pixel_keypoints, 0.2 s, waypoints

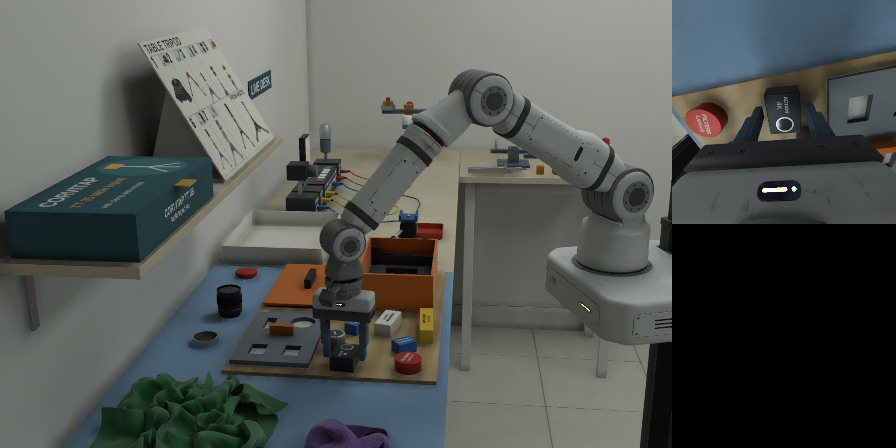R 17 244 1602, 2 96 30, -97 -5 25, 60. Base. Camera 743, -2 -96 -29

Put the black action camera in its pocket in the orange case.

R507602500518690504498687497 B500500500
